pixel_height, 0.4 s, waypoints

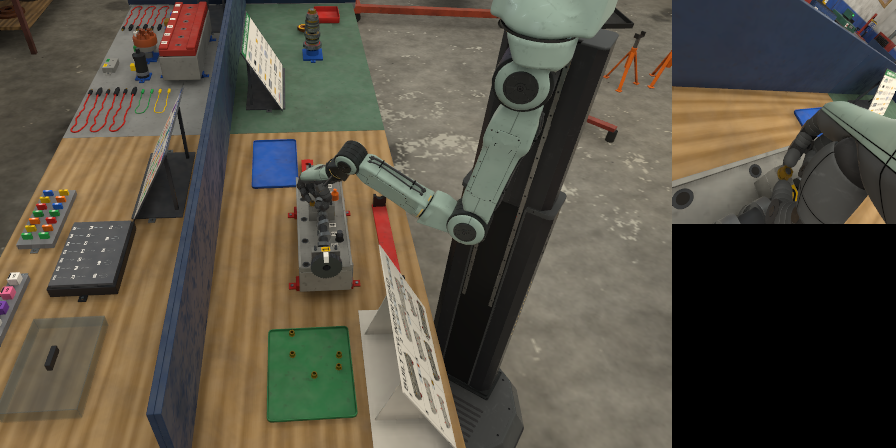R -44 1062 1253, -1 100 0, -68 -1 74, 8, tips 22 38 129, 23 78 132, 8 52 90, -14 48 79. Base. Camera 1247, 1 67 74, 100 -2 0

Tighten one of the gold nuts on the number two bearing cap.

R313202183500491500498t501500500i500496499m500500500r500501499
